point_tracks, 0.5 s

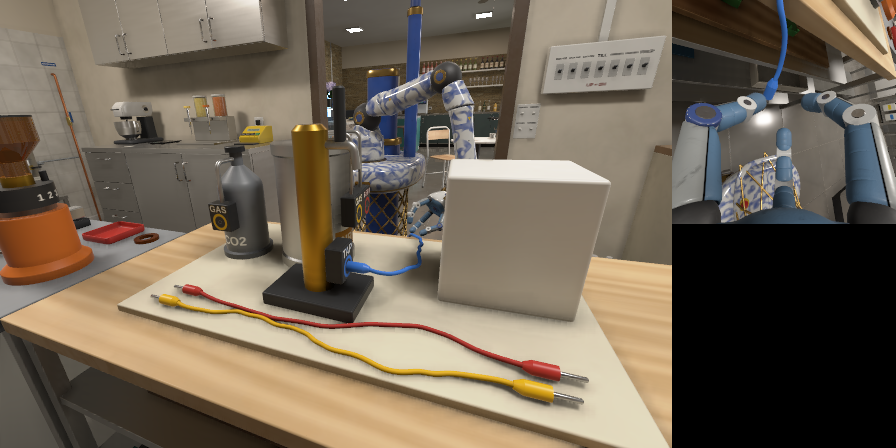R 250 10 981, -73 66 -19, -60 -49 63, 41, tips 0 -29 147, 25 14 147, -25 14 146. Base. Camera 1114, -4 -94 -34
0: (440.2, 201.4, 1.003)
1: (422.4, 231.0, 0.961)
2: (407.5, 221.3, 1.000)
3: (0.000, -0.029, 0.147)
4: (0.025, 0.014, 0.147)
5: (-0.025, 0.014, 0.146)
base: (0.000, 0.000, 0.000)

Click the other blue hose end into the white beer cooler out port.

0: (433.6, 217.0, 1.029)
1: (417.7, 245.5, 0.976)
2: (402.3, 234.6, 1.008)
4: (0.025, 0.015, 0.147)
